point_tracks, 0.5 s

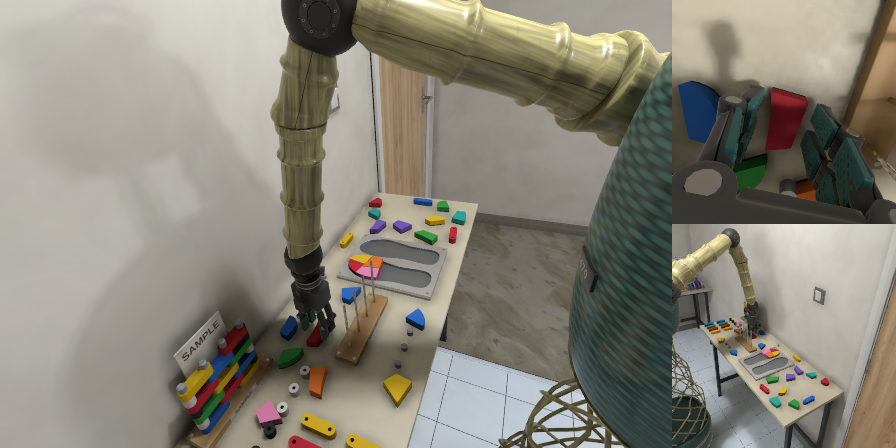R -47 263 890, 11 83 54, 83 22 -52, 50. Base. Camera 730, -12 -84 -53
0: (310.0, 289.9, 0.825)
1: (306.5, 318.3, 0.908)
2: (328.0, 328.3, 0.872)
base: (0.000, 0.000, 0.000)

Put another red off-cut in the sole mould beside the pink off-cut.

0: (310.7, 292.9, 0.831)
1: (310.2, 322.3, 0.908)
2: (325.2, 329.4, 0.883)
base: (0.000, 0.000, -0.001)
